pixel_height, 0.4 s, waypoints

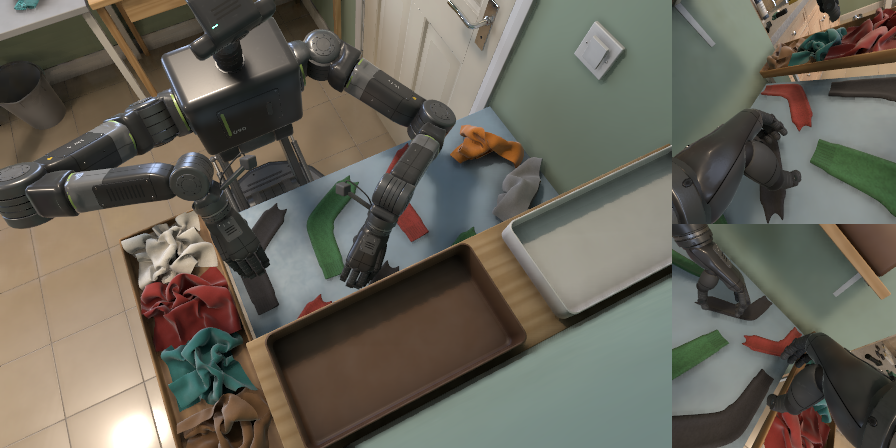R -202 840 299, 0 100 0, 59 0 -81, 60, tips 15 10 125, 21 84 126, 4 85 125, -12 85 122, -26 83 111. L 11 948 304, -18 98 1, 36 6 93, 60, tips 15 -10 125, 21 -84 126, 4 -85 125, -12 -85 122, -27 -83 111. Base. Camera 1043, -3 92 40, 100 3 0

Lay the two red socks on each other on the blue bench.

R252251203500500500501t500500500i500501500m500500500r500500500l499503499 L335270103498513481501t500500500i500499500m500500500r500500500l500496498 B500500500
